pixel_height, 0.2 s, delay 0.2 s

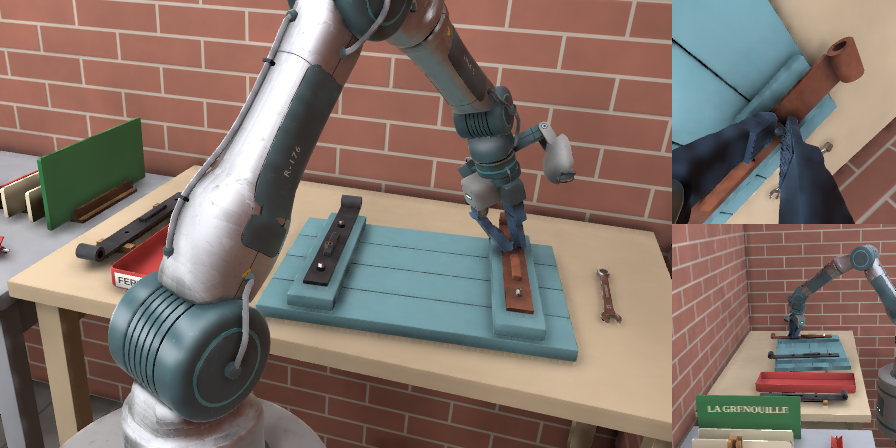R 327 461 991, 37 92 13, 87 -39 29, 10. Base. Camera 518, 2 41 91, 100 -4 0

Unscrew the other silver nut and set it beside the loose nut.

R513242052500452500499 B500500500
